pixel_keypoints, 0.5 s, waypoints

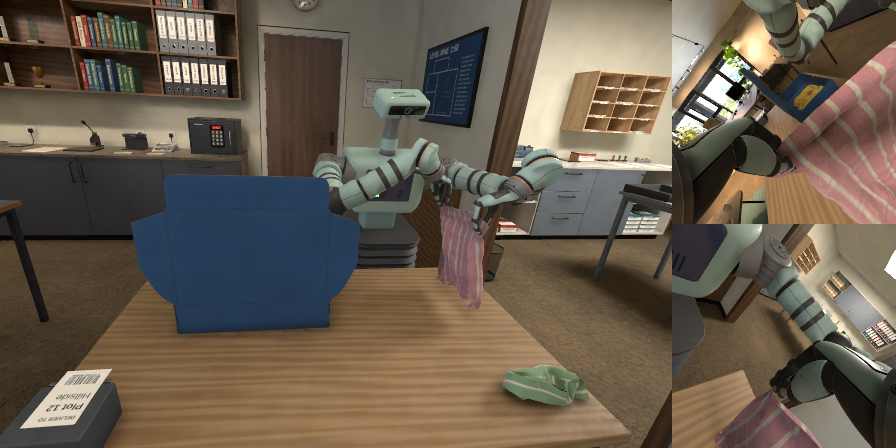R 331 -66 1025, 7 91 42, 84 -28 47, 0, tips 11 39 103, 18 41 105, 3 37 103. L 364 13 819, -19 93 32, 97 13 19, 0, tips 11 -37 105, 18 -40 105, 3 -40 106. Base. Camera 566, 5 -94 -35

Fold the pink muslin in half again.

R614416508610472508614470507t505519490i497483491m501496498 L670442508656510508649508508t505474487i496517491m501511494 B500500500
